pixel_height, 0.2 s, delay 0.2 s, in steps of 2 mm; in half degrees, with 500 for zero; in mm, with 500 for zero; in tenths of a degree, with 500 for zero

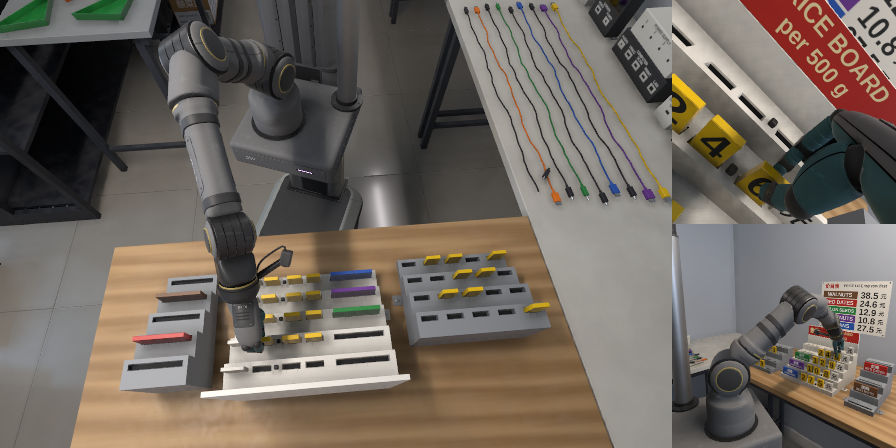R -142 662 108, 2 99 -10, 6 -10 -99, 1, tips 13 29 104, 14 48 105, 5 38 53. Base. Camera 1625, -1 89 46, 100 1 0

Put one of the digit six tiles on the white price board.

R260339481500500500506t500496500i499505500m500500502 B500500500
